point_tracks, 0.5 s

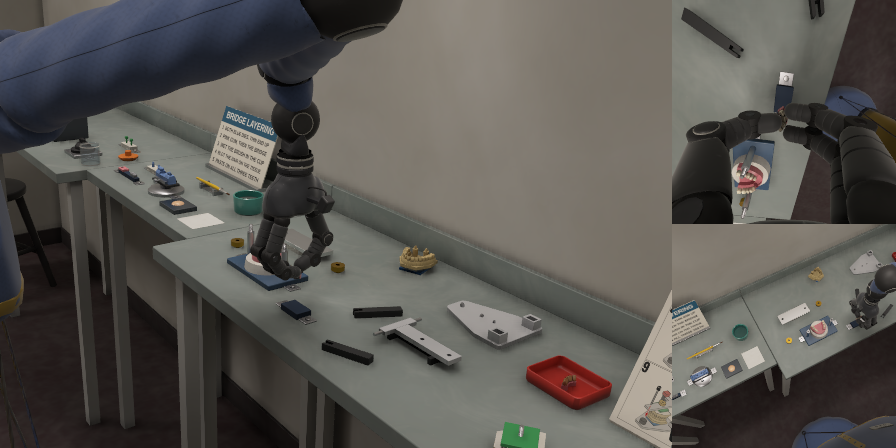R -71 82 1293, -3 94 34, -75 20 -62, 2, tips 0 -14 159, 15 10 161, -15 10 160. Camera 1413, 4 -94 -34
0: (293.6, 204.1, 1.252)
1: (297.9, 269.7, 1.300)
2: (287.8, 272.8, 1.286)
3: (0.000, -0.014, 0.159)
4: (0.015, 0.010, 0.161)
5: (-0.015, 0.010, 0.160)

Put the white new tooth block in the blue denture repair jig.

0: (270.9, 172.6, 1.323)
1: (275.1, 236.2, 1.369)
2: (265.8, 238.4, 1.358)
3: (0.000, -0.009, 0.155)
4: (0.015, 0.007, 0.158)
5: (-0.015, 0.006, 0.158)
